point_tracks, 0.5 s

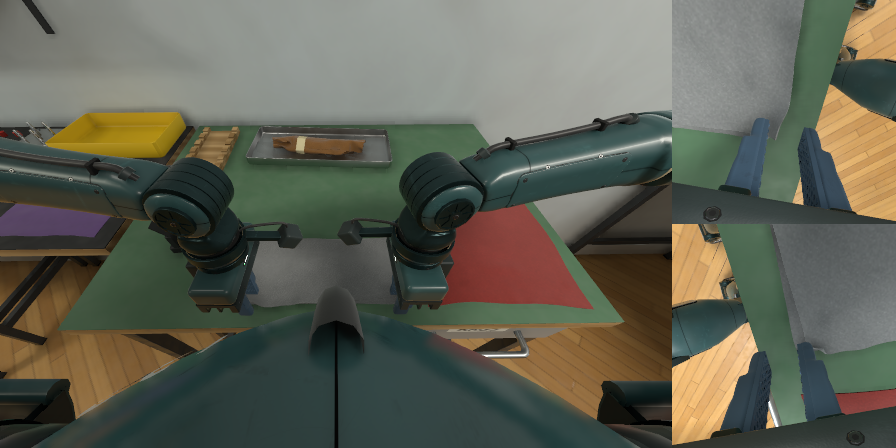R 100 117 382, 0 71 70, 0 -70 71, 23. L -140 119 384, -1 69 72, 0 72 -69, 25. Base. Head 0 50. Camera 1228, 0 -64 -77
0: (415.8, 248.8, 0.298)
1: (400.7, 309.7, 0.367)
2: (395.6, 285.0, 0.398)
10: (222.1, 252.1, 0.298)
11: (243.4, 311.2, 0.369)
12: (250.6, 284.9, 0.400)
base: (0.000, 0.000, 0.000)
head: (0.001, 0.872)

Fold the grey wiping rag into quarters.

0: (420.0, 229.5, 0.286)
1: (402.9, 293.9, 0.359)
2: (397.2, 266.5, 0.391)
10: (214.6, 232.8, 0.284)
11: (239.2, 296.1, 0.358)
12: (247.3, 266.9, 0.391)
head: (0.003, 0.872)
